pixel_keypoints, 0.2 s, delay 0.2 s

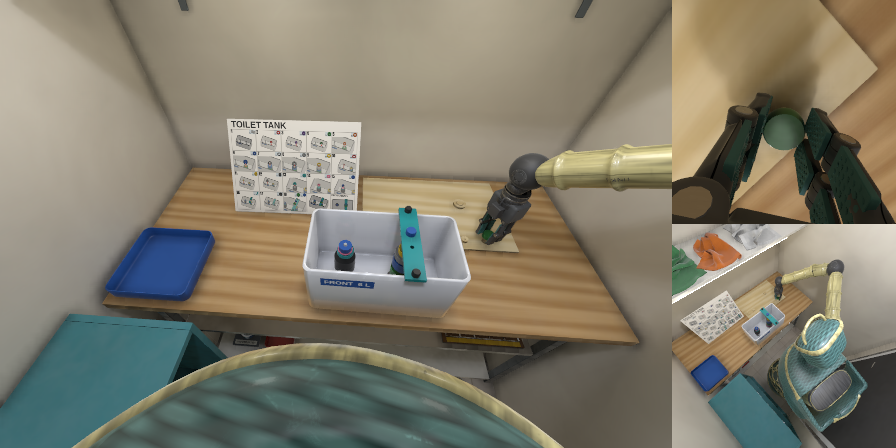R 467 26 838, 1 66 75, 37 70 -61, 33. Base. Camera 702, 0 -66 -75

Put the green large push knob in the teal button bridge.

R676456467651493467661509474 B500500500
